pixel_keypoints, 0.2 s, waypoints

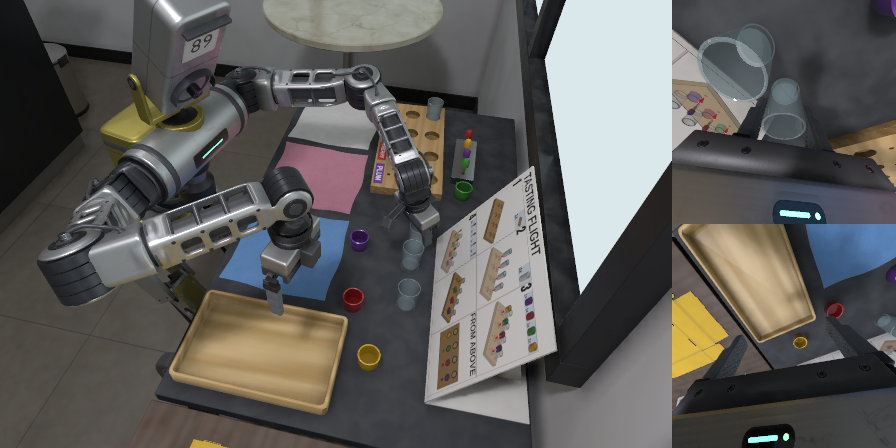R -71 99 823, -1 68 73, 43 -66 62, 110. L 201 22 1135, 22 57 79, -46 -65 60, 47. Base. Camera 1665, 1 -68 -73

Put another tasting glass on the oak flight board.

R454515500 L578467500576500498589525502 B500500500
